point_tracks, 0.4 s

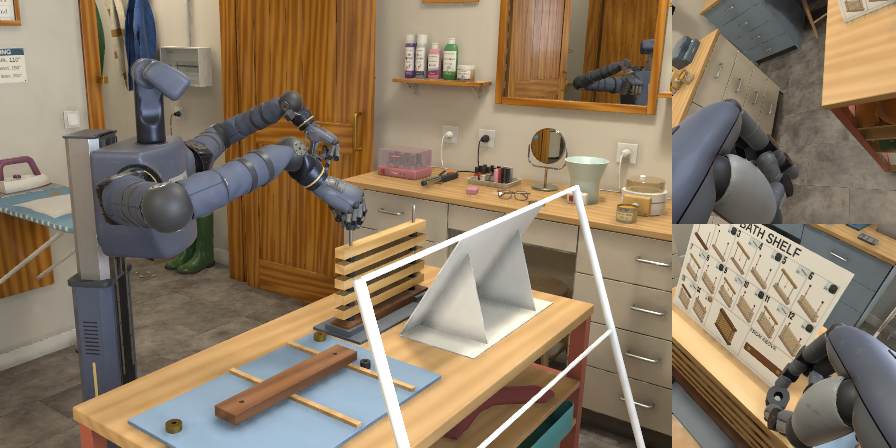R 33 -2 1634, 13 76 64, 96 7 -28, 7, tips 15 32 124, 16 62 125, 6 45 63, -10 43 55, -22 42 51. L -30 -171 2209, 3 97 25, -99 -2 17, 0, tips 21 -44 80, 17 -47 124, 6 -44 74, -10 -40 66, -22 -39 60. Base. Camera 687, 0 -97 -26
0: (343.1, 179.6, 1.557)
1: (344.0, 221.6, 1.638)
2: (355.5, 222.5, 1.630)
3: (0.015, 0.032, 0.124)
4: (0.016, 0.062, 0.125)
5: (0.006, 0.045, 0.063)
6: (-0.010, 0.043, 0.055)
7: (-0.022, 0.042, 0.051)
10: (323.7, 127.1, 2.178)
11: (321.8, 166.7, 2.211)
12: (328.2, 166.7, 2.207)
13: (0.021, -0.044, 0.080)
14: (0.017, -0.047, 0.124)
15: (0.006, -0.044, 0.074)
16: (-0.010, -0.040, 0.066)
17: (-0.022, -0.039, 0.060)
base: (0.000, 0.000, 0.000)

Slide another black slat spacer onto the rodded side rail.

0: (342.9, 195.5, 1.566)
1: (345.3, 236.5, 1.646)
2: (353.8, 237.2, 1.640)
3: (0.017, 0.043, 0.120)
4: (0.017, 0.051, 0.121)
7: (-0.021, 0.041, 0.051)
10: (323.7, 127.1, 2.178)
11: (321.8, 166.6, 2.210)
12: (328.2, 166.7, 2.207)
14: (0.017, -0.049, 0.125)
15: (0.006, -0.043, 0.075)
